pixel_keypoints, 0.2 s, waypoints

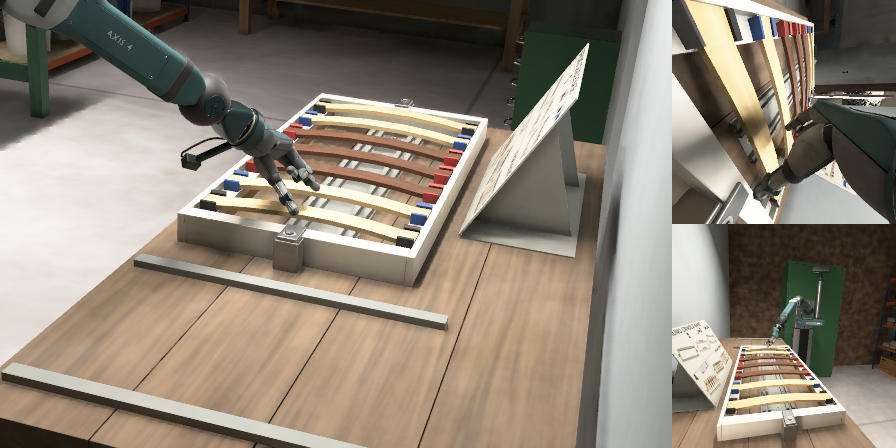R -51 -45 1502, 56 81 15, 28 -36 89, 65, tips 15 -8 124, 15 101 125, 6 44 74. Base. Camera 649, 7 -91 -40

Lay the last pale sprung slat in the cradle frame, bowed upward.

R406331481441442478460414483t500496499i500505499m500500500 B500500500
